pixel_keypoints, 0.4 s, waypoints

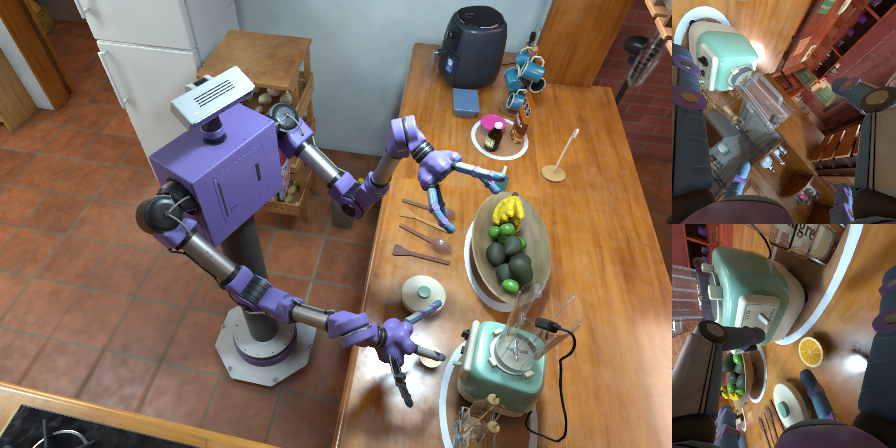R 262 366 1271, 80 35 49, -52 -1 86, 80, tips 0 -49 178, 146 0 157, 0 50 179, -140 0 163. L 359 -43 1171, 64 76 -14, 73 -53 43, 175, tips 0 97 179, 142 0 161, 0 -97 179, -144 0 160. Camera 2275, 0 -63 -77

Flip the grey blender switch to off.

R537665463583692459557675468t500495500i500500500m500504500r494500494 L604424500657446501611504498t500500500i503500497m500500500r497500497
